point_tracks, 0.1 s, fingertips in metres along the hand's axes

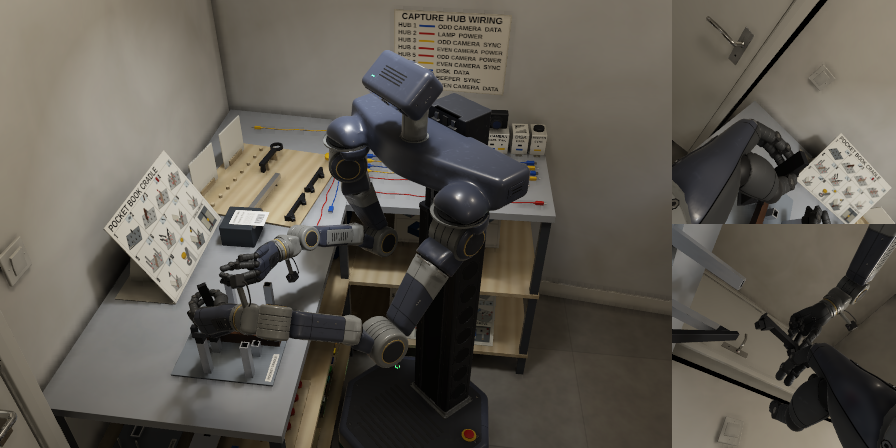R -272 121 1565, -99 10 -12, 16 44 -89, 28, tips 15 26 124, 24 68 126, 6 68 125, -10 40 66, -21 39 59. L -293 164 1429, -31 -34 89, 89 -44 14, 15, tips 15 -30 124, 24 -59 125, 6 -61 125, -10 -43 56, -22 -42 51. Base. Camera 1260, -5 -80 -60
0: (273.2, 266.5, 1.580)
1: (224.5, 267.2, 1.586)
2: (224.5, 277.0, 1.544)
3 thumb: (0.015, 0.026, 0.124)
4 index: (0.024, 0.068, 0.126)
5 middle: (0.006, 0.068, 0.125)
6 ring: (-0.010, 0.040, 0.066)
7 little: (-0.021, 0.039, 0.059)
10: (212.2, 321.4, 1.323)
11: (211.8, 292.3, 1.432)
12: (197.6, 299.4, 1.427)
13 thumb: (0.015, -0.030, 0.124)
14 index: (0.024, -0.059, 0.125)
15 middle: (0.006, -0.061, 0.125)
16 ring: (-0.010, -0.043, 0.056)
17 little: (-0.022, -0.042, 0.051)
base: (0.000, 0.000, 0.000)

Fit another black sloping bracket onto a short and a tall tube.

0: (264.6, 256.2, 1.611)
1: (217.9, 254.4, 1.626)
2: (215.9, 262.4, 1.582)
10: (208.2, 305.2, 1.346)
11: (210.3, 283.2, 1.460)
12: (201.9, 286.5, 1.457)
13 thumb: (0.017, -0.049, 0.119)
14 index: (0.022, -0.049, 0.121)
15 middle: (0.005, -0.053, 0.122)
16 ring: (-0.011, -0.042, 0.056)
17 little: (-0.021, -0.042, 0.050)
